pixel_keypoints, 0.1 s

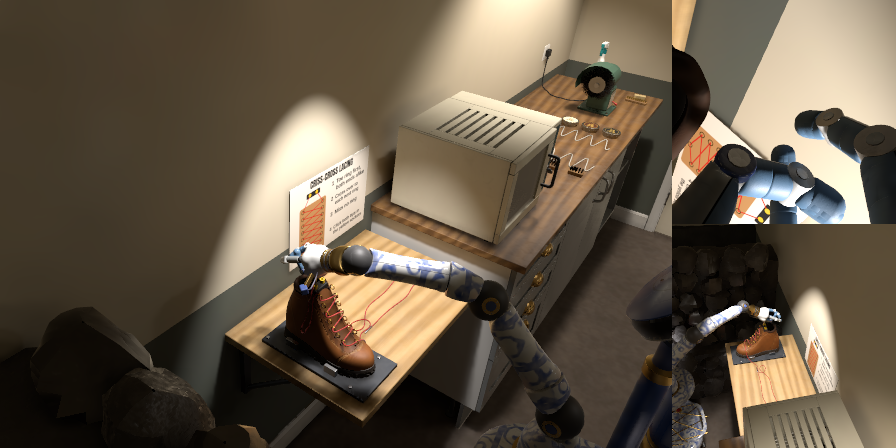R -122 101 1609, -69 5 73, -31 -92 -22, 25, tips 0 27 102, 15 8 147, -15 8 147. Base. Camera 2038, 5 -84 -54

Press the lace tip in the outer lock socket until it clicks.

R483556503455564502452547503t500497501i499500500m501500500
